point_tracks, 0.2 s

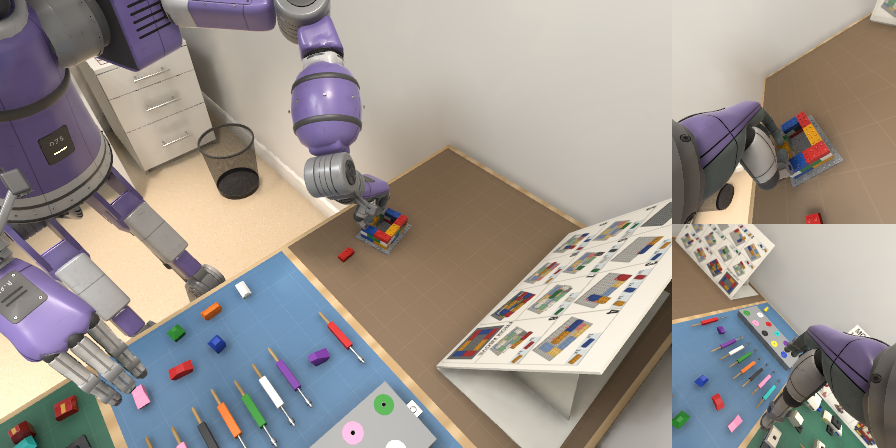R -271 143 461, 4 66 75, 85 37 -37, 96, tips 15 -12 123, 21 106 124, 4 106 125, -13 107 122. L 76 -7 846, 5 66 75, -60 62 -51, 0, tips 17 -36 104, 19 -59 105, 6 -43 74, -10 -40 66. Base. Camera 655, -4 -66 -75
0: (36.0, 291.5, 0.372)
1: (67.1, 324.8, 0.483)
2: (131.9, 373.6, 0.440)
3: (0.015, -0.012, 0.123)
4: (0.021, 0.106, 0.124)
5: (0.004, 0.106, 0.125)
6: (-0.013, 0.107, 0.122)
10: (372.3, 176.5, 0.757)
11: (368.6, 222.5, 0.841)
12: (374.0, 216.5, 0.851)
13: (0.017, -0.036, 0.104)
14: (0.019, -0.059, 0.105)
15: (0.006, -0.043, 0.074)
16: (-0.010, -0.040, 0.066)
base: (0.000, 0.000, 0.000)

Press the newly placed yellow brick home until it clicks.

0: (38.7, 292.0, 0.372)
1: (68.8, 325.1, 0.483)
2: (134.0, 374.0, 0.440)
10: (372.1, 182.0, 0.768)
11: (367.6, 226.5, 0.853)
12: (372.9, 220.8, 0.863)
13: (0.018, -0.039, 0.104)
14: (0.019, -0.057, 0.106)
15: (0.006, -0.043, 0.071)
16: (-0.010, -0.040, 0.063)
